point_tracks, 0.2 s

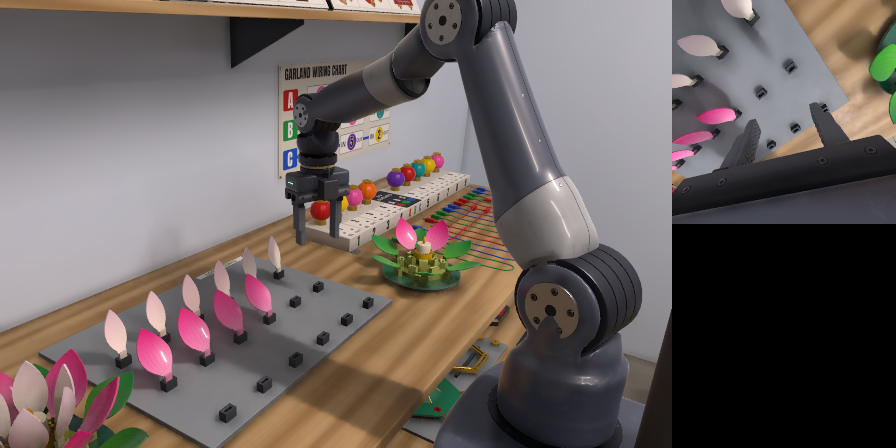R -34 19 1047, -1 95 32, 82 -17 54, 64. Base. Camera 525, 4 -94 -34
0: (316.8, 170.5, 1.009)
1: (297.5, 237.7, 1.024)
2: (335.4, 229.4, 1.069)
base: (0.000, 0.000, 0.000)

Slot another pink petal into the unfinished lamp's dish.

0: (288.9, 177.6, 0.978)
1: (272.9, 248.3, 0.987)
2: (306.8, 236.5, 1.046)
